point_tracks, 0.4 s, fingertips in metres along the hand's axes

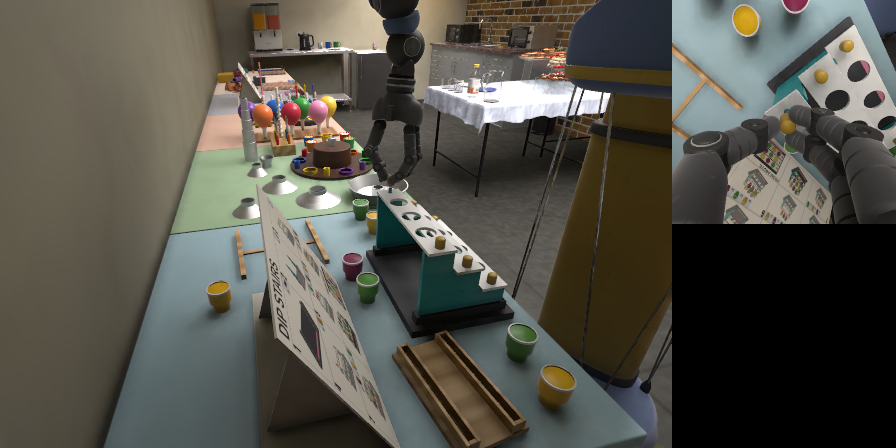R 123 -114 870, -7 92 38, 87 24 -43, 5, tips 0 -15 176, 15 14 178, -15 12 178. Base. Camera 543, -3 -88 -47
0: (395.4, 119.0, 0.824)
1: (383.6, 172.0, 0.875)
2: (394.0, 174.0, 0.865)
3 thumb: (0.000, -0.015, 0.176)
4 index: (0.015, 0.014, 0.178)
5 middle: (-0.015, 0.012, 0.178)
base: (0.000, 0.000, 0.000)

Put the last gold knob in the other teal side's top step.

0: (395.3, 122.8, 0.829)
1: (384.7, 175.5, 0.878)
2: (392.8, 177.1, 0.870)
3 thumb: (0.000, -0.010, 0.175)
4 index: (0.015, 0.010, 0.176)
5 middle: (-0.015, 0.008, 0.177)
